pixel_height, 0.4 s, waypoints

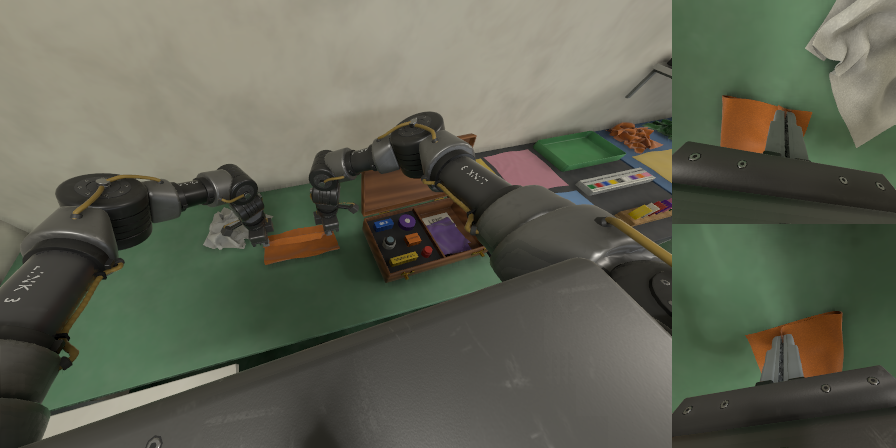R -27 686 437, 0 100 0, 25 0 -97, 2. L -247 685 391, 0 100 0, -24 0 97, 2. Base. Camera 708, 0 83 56, 100 0 0

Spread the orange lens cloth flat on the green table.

R327228032500500500512 L264240031500500500512 B500500500
